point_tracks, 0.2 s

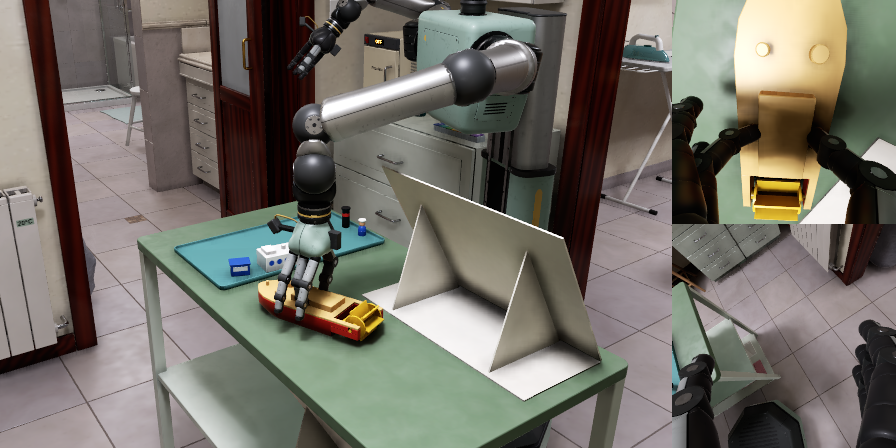R -111 -465 2095, -64 77 5, -14 -18 97, 126, tips 0 -75 145, 23 74 147, 0 74 147, -23 74 147. L -40 126 1284, -1 93 38, 55 -31 78, 40, tips 0 30 144, 23 -78 145, 0 -28 146, -23 -77 145. Base. Camera 654, 1 -93 -37
0: (323.6, 37.7, 2.089)
1: (300.4, 67.9, 2.024)
2: (296.0, 69.5, 2.166)
3: (0.000, -0.075, 0.145)
4: (0.023, 0.074, 0.147)
5: (0.000, 0.074, 0.147)
6: (-0.023, 0.074, 0.147)
10: (313.4, 231.2, 1.239)
11: (322.5, 284.8, 1.308)
12: (303.9, 297.4, 1.261)
13: (0.000, 0.030, 0.144)
14: (0.023, -0.078, 0.145)
15: (0.000, -0.028, 0.146)
16: (-0.023, -0.077, 0.145)
base: (0.000, 0.000, 0.000)

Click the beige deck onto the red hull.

0: (323.9, 37.5, 2.089)
1: (300.7, 67.6, 2.024)
2: (296.3, 69.3, 2.166)
10: (314.4, 231.9, 1.240)
11: (321.2, 286.9, 1.303)
12: (307.2, 296.4, 1.268)
13: (0.000, 0.008, 0.137)
15: (0.000, 0.005, 0.133)
16: (-0.023, -0.078, 0.145)
